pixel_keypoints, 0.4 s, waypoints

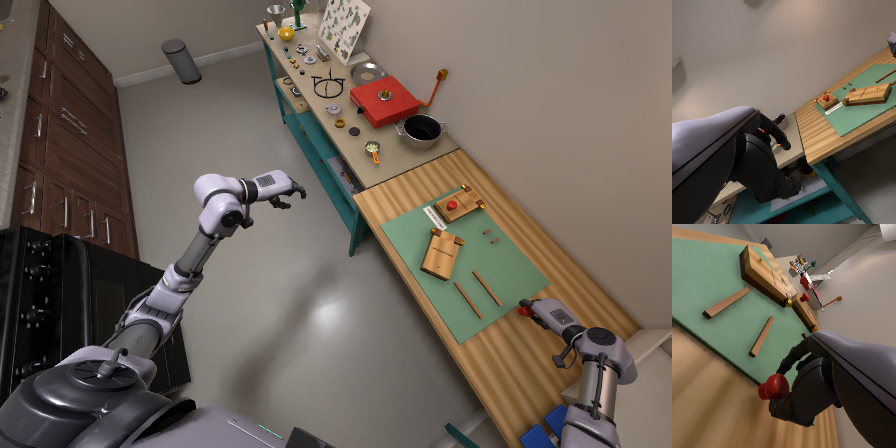R 645 289 748, 25 25 94, -37 -87 33, 18, tips 14 23 124, 22 67 125, 5 45 63, -12 42 56, -28 40 51. L -125 -73 671, 29 24 93, -79 61 9, 24, tips 15 -20 125, 23 -73 125, 5 -44 74, -11 -40 66, -27 -38 59. Base. Camera 1720, 0 -43 -90

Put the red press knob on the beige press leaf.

R697619491675613502669605493t504515497i499487496m500500500r500501500l500501500 L436438500451470501464454499t500500500i500500500m500500500r500500500l500499500 B500500500
